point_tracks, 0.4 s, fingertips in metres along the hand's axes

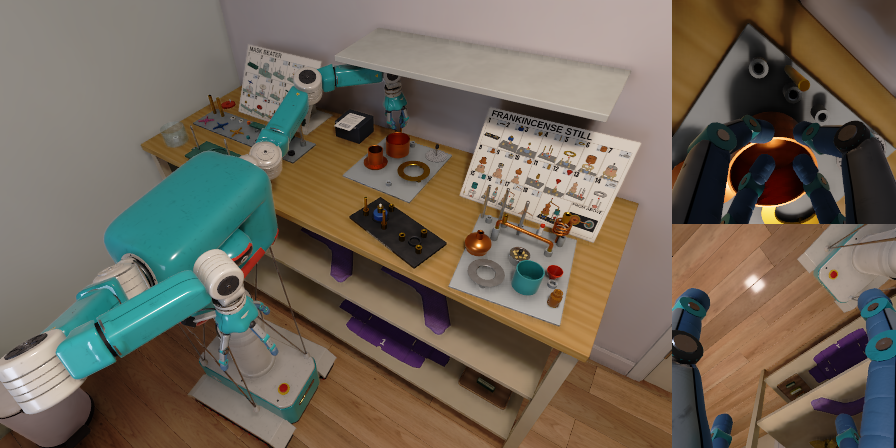R -191 241 876, 8 71 70, 48 -64 60, 126, tips 0 -73 123, 72 0 123, 0 72 123, -72 0 123. L 234 -380 1556, 22 69 69, 67 -62 41, 24, tips 0 19 123, 19 0 123, 0 -19 123, -19 0 123. Base. Camera 1798, -8 -71 -70
0: (231.1, 303.5, 0.793)
1: (223.3, 364.8, 0.833)
2: (265.2, 309.5, 0.920)
3 thumb: (0.000, -0.073, 0.123)
4 index: (0.072, 0.000, 0.123)
5 middle: (0.000, 0.072, 0.123)
6 ring: (-0.072, 0.000, 0.123)
10: (392.9, 94.1, 1.473)
11: (400.2, 119.7, 1.565)
12: (393.2, 125.8, 1.547)
13 thumb: (0.000, 0.019, 0.123)
14 index: (0.019, 0.000, 0.123)
15 middle: (0.000, -0.019, 0.123)
16 ring: (-0.019, 0.000, 0.123)
base: (0.000, 0.000, 0.000)

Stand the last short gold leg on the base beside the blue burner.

0: (231.0, 303.5, 0.792)
1: (223.3, 364.8, 0.833)
2: (265.2, 309.6, 0.920)
10: (396.1, 88.8, 1.501)
11: (402.5, 114.2, 1.594)
12: (396.8, 120.4, 1.573)
14 index: (0.018, 0.000, 0.123)
16 ring: (-0.018, 0.000, 0.123)
